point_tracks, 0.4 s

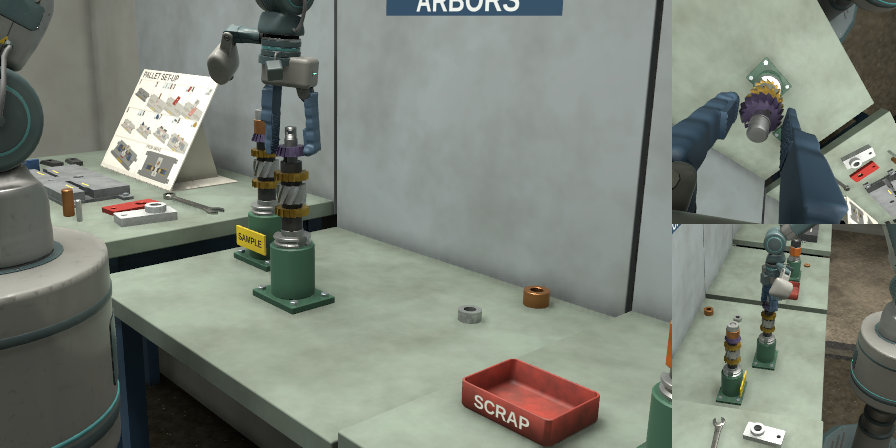R -100 -128 1293, -8 96 28, -94 -17 31, 55. Base. Camera 473, 0 -97 -26
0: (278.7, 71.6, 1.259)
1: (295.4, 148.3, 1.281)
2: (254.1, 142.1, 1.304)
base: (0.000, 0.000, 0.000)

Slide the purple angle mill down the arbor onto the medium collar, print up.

0: (278.5, 78.9, 1.261)
1: (292.4, 154.9, 1.285)
2: (256.6, 149.5, 1.305)
